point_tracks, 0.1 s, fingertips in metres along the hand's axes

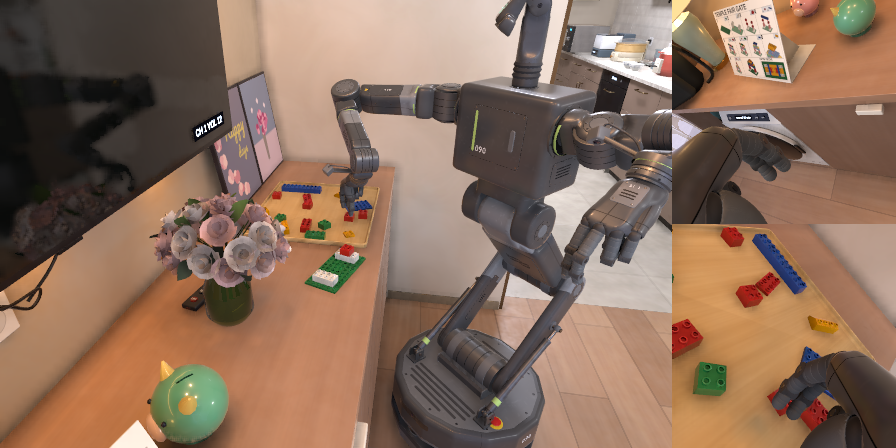R 40 -51 1362, -1 88 47, -23 -46 86, 45, tips 15 17 124, 24 77 125, 6 77 126, -10 40 66, -21 39 60. L 394 62 653, 0 88 47, 84 -25 47, 77, tips 15 0 124, 24 -93 126, 6 -93 125, -10 -40 66, -21 -39 60. Base. Camera 692, 0 -88 -47
0: (348.1, 172.2, 1.305)
1: (350.0, 211.5, 1.333)
2: (344.8, 202.9, 1.390)
3 thumb: (0.015, 0.017, 0.124)
4 index: (0.024, 0.077, 0.125)
5 middle: (0.006, 0.077, 0.126)
6 ring: (-0.010, 0.040, 0.066)
7 little: (-0.021, 0.039, 0.060)
10: (613.7, 192.1, 0.596)
11: (606.4, 254.0, 0.676)
12: (571.2, 272.8, 0.630)
13 thumb: (0.015, 0.000, 0.124)
14 index: (0.024, -0.093, 0.126)
15 middle: (0.006, -0.093, 0.125)
16 ring: (-0.010, -0.040, 0.066)
17 little: (-0.021, -0.039, 0.060)
base: (0.000, 0.000, 0.000)

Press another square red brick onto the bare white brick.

0: (348.2, 168.1, 1.334)
1: (348.6, 206.8, 1.362)
2: (346.7, 198.2, 1.420)
5 middle: (0.006, 0.077, 0.125)
7 little: (-0.021, 0.039, 0.059)
10: (613.7, 191.9, 0.596)
11: (606.4, 253.8, 0.676)
12: (571.3, 272.6, 0.630)
16 ring: (-0.010, -0.040, 0.065)
17 little: (-0.021, -0.040, 0.059)
